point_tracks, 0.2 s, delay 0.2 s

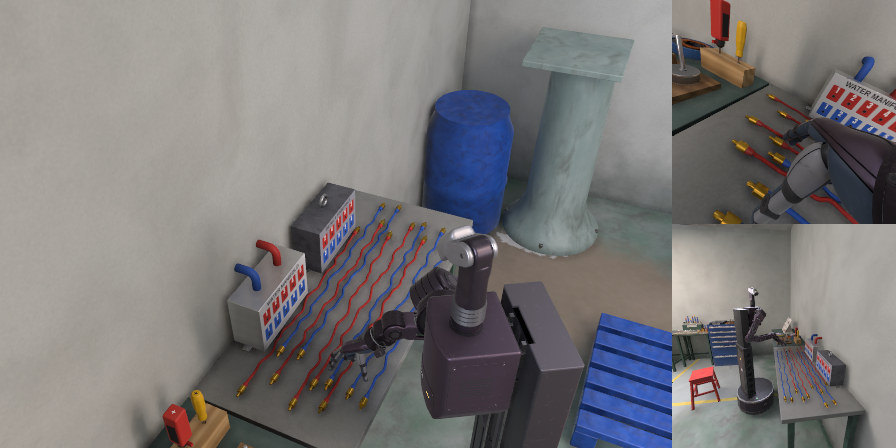R 35 407 1773, -14 92 36, -92 -26 30, 81, tips 13 -11 103, 20 89 104, 6 90 105, -9 34 56, -18 32 51. Base. Camera 1508, -3 -78 -62
0: (354.2, 333.6, 1.730)
1: (364.7, 377.3, 1.758)
2: (330.8, 365.4, 1.788)
3: (0.013, -0.011, 0.103)
4: (0.020, 0.089, 0.104)
5: (0.006, 0.090, 0.105)
6: (-0.009, 0.034, 0.056)
7: (-0.018, 0.032, 0.051)
base: (0.000, 0.000, 0.000)

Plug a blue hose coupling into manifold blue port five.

0: (360.2, 332.1, 1.729)
1: (369.0, 375.4, 1.761)
2: (336.1, 361.4, 1.794)
3: (0.013, -0.010, 0.103)
6: (-0.009, 0.033, 0.056)
